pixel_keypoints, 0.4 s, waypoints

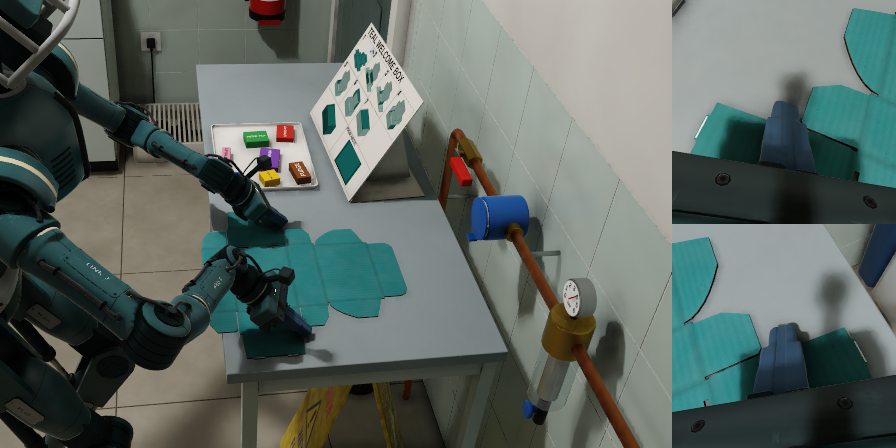R -62 204 1632, 66 61 43, -4 60 -80, 0. L -125 -9 1905, 61 44 66, 37 58 -73, 0. Base. Camera 1948, 7 -79 -60

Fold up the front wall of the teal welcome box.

R418605498462654498460665498 L403459498440499498437492498 B500500500
